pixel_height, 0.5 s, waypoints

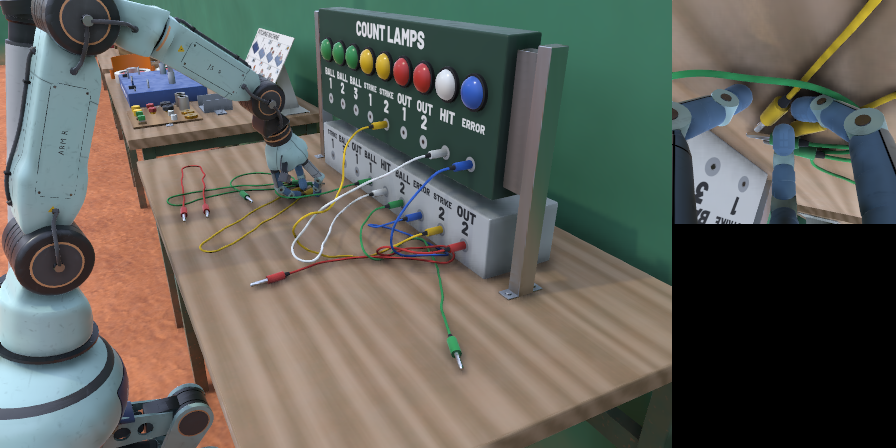R -89 455 1130, 25 91 34, -86 5 51, 28, tips 0 -35 147, 13 7 146, -14 8 146. Base. Camera 473, -1 43 90, 100 3 0

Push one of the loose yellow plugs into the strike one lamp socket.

R300191011500500500487t500509500i494497500m506497500 B500500500
